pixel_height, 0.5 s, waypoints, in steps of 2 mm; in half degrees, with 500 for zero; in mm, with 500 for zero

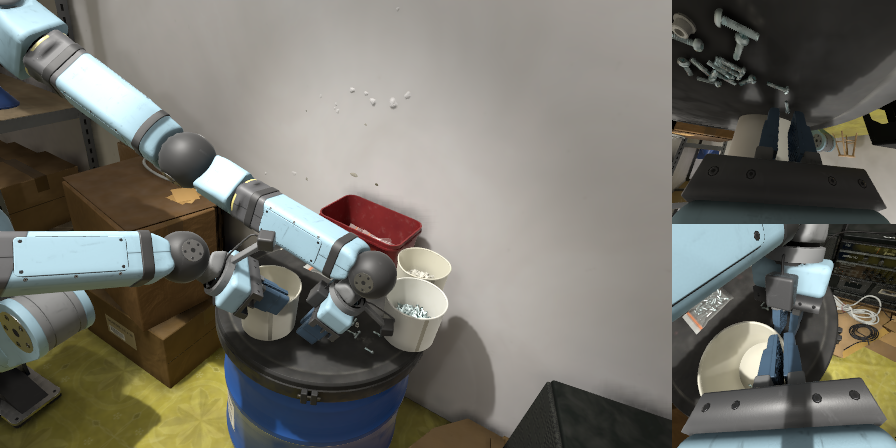R -50 484 548, 80 57 19, 23 0 -97, 5. L 12 555 559, -52 85 12, -22 0 -98, 15. Camera 1081, 5 51 86, 99 -10 0

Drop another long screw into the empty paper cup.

R276300298500500500501 L309330260500500500500
